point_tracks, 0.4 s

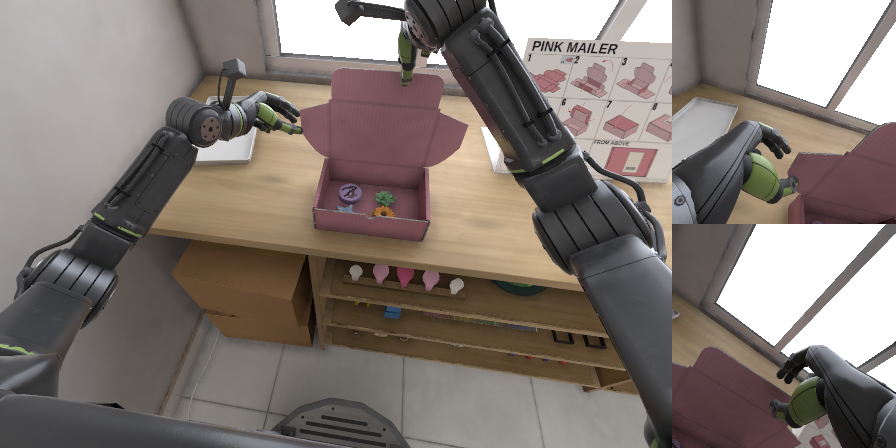R 120 -268 541, 5 30 95, 14 -95 30, 31, tips 15 24 124, 23 70 125, 6 70 125, -10 40 66, -21 39 60. L -87 -214 669, 79 19 58, 24 78 -58, 32, tips 15 -24 124, 24 -71 125, 6 -72 125, -10 -40 66, -21 -39 60. Base. Head 8 53. Camera 1373, 0 -60 -80
0: (419.4, -2.2, 0.427)
1: (404.3, 78.7, 0.534)
2: (406.4, 54.8, 0.549)
3: (0.015, 0.024, 0.124)
4: (0.023, 0.070, 0.125)
5: (0.006, 0.070, 0.125)
6: (-0.010, 0.040, 0.066)
7: (-0.021, 0.039, 0.060)
10: (238.8, 97.6, 0.599)
11: (295.8, 129.0, 0.654)
12: (291.7, 114.4, 0.684)
13: (0.015, -0.024, 0.124)
14: (0.024, -0.071, 0.125)
15: (0.006, -0.072, 0.125)
16: (-0.010, -0.040, 0.066)
17: (-0.021, -0.039, 0.060)
base: (0.000, 0.000, 0.000)
head: (0.141, 0.924)

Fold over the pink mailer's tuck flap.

0: (415.3, 22.2, 0.460)
1: (401.8, 92.8, 0.566)
2: (403.5, 74.0, 0.580)
3: (0.015, 0.028, 0.124)
4: (0.024, 0.064, 0.125)
5: (0.006, 0.064, 0.125)
6: (-0.010, 0.040, 0.065)
7: (-0.021, 0.038, 0.059)
10: (252.3, 101.6, 0.608)
11: (306.9, 131.8, 0.663)
12: (304.0, 120.0, 0.688)
13: (0.015, -0.029, 0.125)
14: (0.024, -0.065, 0.125)
15: (0.006, -0.066, 0.125)
16: (-0.010, -0.040, 0.065)
17: (-0.021, -0.039, 0.059)
head: (0.143, 0.922)
